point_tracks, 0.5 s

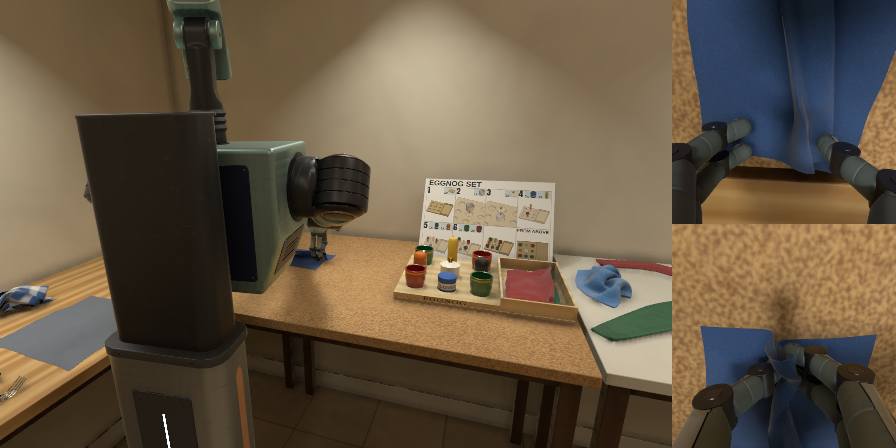R -57 113 1384, -1 96 26, -36 24 -90, 0, tips 0 -6 146, 12 7 148, -12 9 148. L -225 92 1458, 4 95 31, -36 30 -88, 54, tips 0 36 146, 12 -35 147, -12 -35 147. Base. Camera 510, -2 -96 -28
0: (319.1, 222.2, 1.352)
1: (320.1, 254.0, 1.393)
2: (317.9, 255.8, 1.375)
3: (0.000, -0.006, 0.146)
4: (0.012, 0.007, 0.148)
5: (-0.012, 0.009, 0.148)
10: (272.0, 216.8, 1.421)
11: (269.7, 251.2, 1.425)
12: (279.6, 244.2, 1.490)
13: (0.000, 0.036, 0.146)
14: (0.012, -0.035, 0.147)
15: (-0.012, -0.035, 0.147)
base: (0.000, 0.000, 0.000)

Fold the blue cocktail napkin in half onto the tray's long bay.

0: (319.1, 222.2, 1.352)
1: (320.2, 254.0, 1.393)
2: (317.9, 255.9, 1.375)
3: (0.000, 0.005, 0.142)
4: (0.012, -0.001, 0.144)
5: (-0.012, -0.002, 0.144)
10: (270.9, 216.8, 1.412)
11: (270.5, 250.0, 1.428)
12: (276.7, 245.6, 1.469)
13: (0.000, 0.024, 0.144)
14: (0.012, -0.023, 0.146)
15: (-0.012, -0.023, 0.146)
